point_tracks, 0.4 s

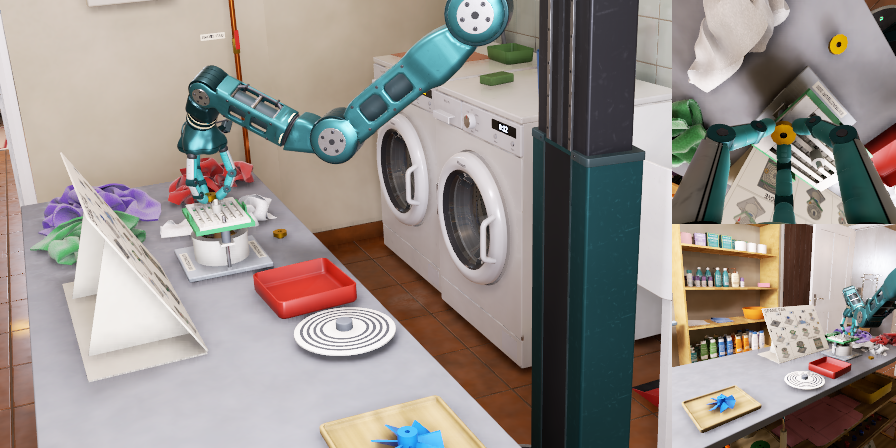R -260 -62 1856, 8 93 35, 55 25 -80, 24, tips 0 -21 151, 17 10 151, -17 10 151. Base. Camera 1514, -7 -94 -35
0: (200.7, 136.3, 1.814)
1: (203.7, 190.6, 1.873)
2: (213.0, 195.4, 1.839)
3: (0.000, -0.021, 0.151)
4: (0.017, 0.010, 0.151)
5: (-0.017, 0.010, 0.151)
base: (0.000, 0.000, 0.000)

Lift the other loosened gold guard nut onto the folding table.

0: (200.6, 135.8, 1.815)
1: (200.1, 191.2, 1.869)
2: (215.8, 193.7, 1.845)
4: (0.018, 0.010, 0.152)
